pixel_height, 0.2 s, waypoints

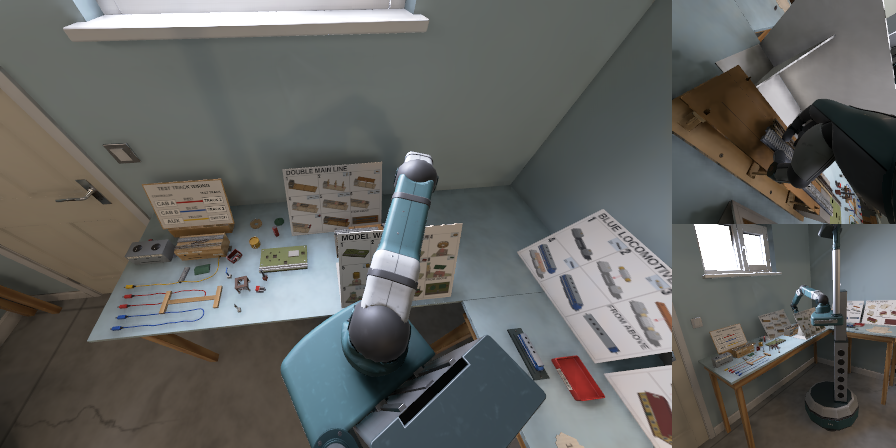R 250 759 598, -29 96 1, 3 2 -100, 9, tips 17 28 107, 18 61 107, 7 44 67. Base. Camera 858, 0 78 62, 100 0 0

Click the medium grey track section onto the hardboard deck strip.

R393227085501501499497t500501498i501497499m500500500 B500500500
